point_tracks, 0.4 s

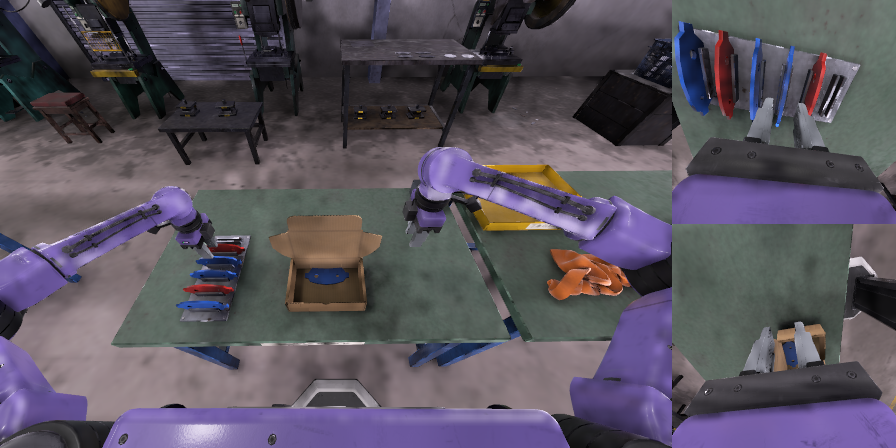R 202 32 578, 0 64 77, 2 77 -64, 31. L -400 81 710, 0 64 77, -1 -77 64, 31. Base. Head 0 50. Camera 705, 0 -64 -77
0: (427.9, 202.1, 0.486)
1: (410.8, 227.6, 0.595)
2: (415.5, 243.4, 0.562)
10: (189.8, 224.5, 0.617)
11: (211.3, 241.9, 0.726)
12: (205.7, 255.5, 0.693)
base: (0.000, 0.000, 0.000)
head: (0.002, 0.873)

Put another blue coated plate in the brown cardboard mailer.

0: (427.8, 202.1, 0.486)
1: (410.7, 227.6, 0.595)
2: (415.4, 243.4, 0.562)
10: (191.2, 226.2, 0.623)
11: (212.2, 243.6, 0.730)
12: (207.0, 256.3, 0.700)
head: (0.004, 0.873)
